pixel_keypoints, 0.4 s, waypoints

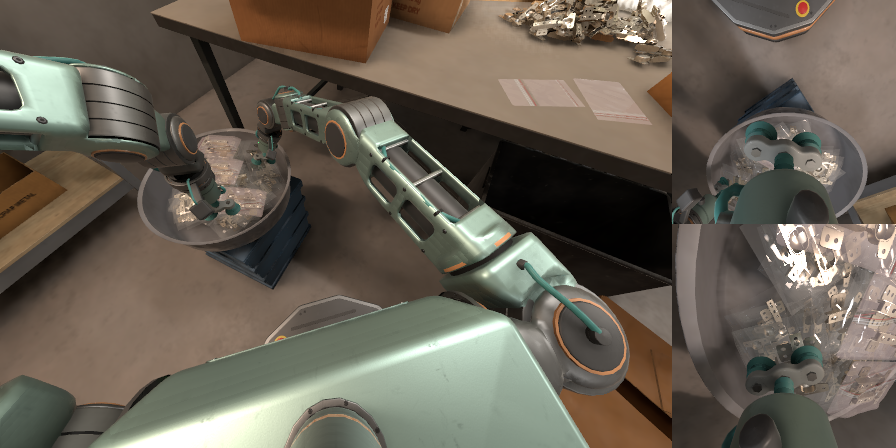R -242 -212 751, -40 45 80, -83 20 -52, 0. L -249 -27 489, 0 48 88, -96 23 -13, 40. Camera 1091, 0 -48 -88

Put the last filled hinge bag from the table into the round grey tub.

R434363503430404503425405503 L355425499
